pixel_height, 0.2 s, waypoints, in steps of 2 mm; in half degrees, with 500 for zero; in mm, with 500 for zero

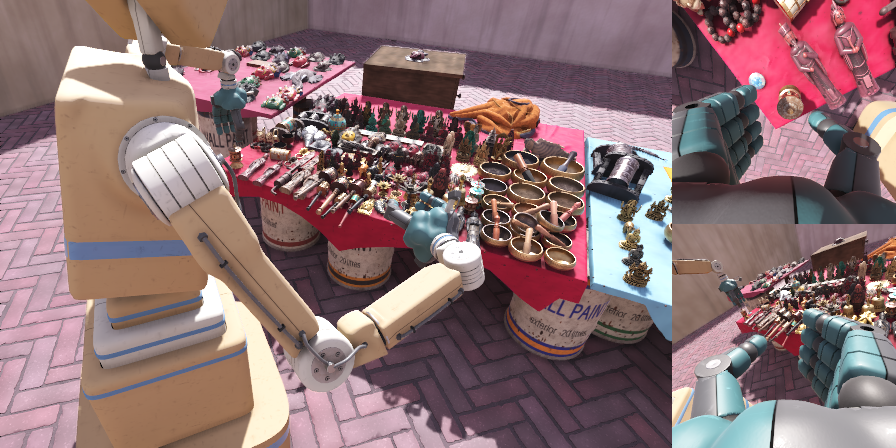R 201 550 856, -26 14 96, 92 34 20, 49, tips 0 -39 180, 43 36 183, 14 36 183, -14 36 183, -43 36 183. L -382 642 1534, -1 100 3, 52 3 -85, 72, tips 0 51 180, 43 -47 183, 14 -47 183, -14 -47 183, -43 -47 183. Camera 1207, 2 57 82, 100 -4 0

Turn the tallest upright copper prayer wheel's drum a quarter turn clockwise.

R407209328t500500500i500500500m500500500r500500500l500500500 L232132282497476499501t500500500i500500500m500500500r500500500l500500500
